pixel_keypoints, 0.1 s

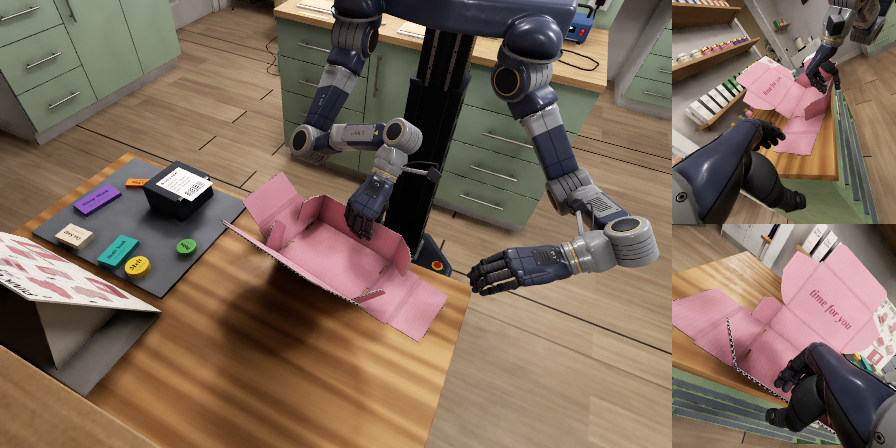R 75 23 944, -9 73 68, -58 52 -63, 28, tips 15 8 124, 21 51 125, 4 52 126, -12 53 122, -28 55 110. L 320 114 804, -35 58 74, 94 20 28, 84, tips 15 3 124, 21 -96 125, 4 -96 125, -13 -97 122, -27 -96 106. Base. Camera 1609, 4 -68 -73

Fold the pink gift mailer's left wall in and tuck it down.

R539454503535506499527518507t500513500i501500500m500500500r500499500l501498500 L699536500676589499636577501t500500500i500500500m500500501r500500500l500499499 B500500500
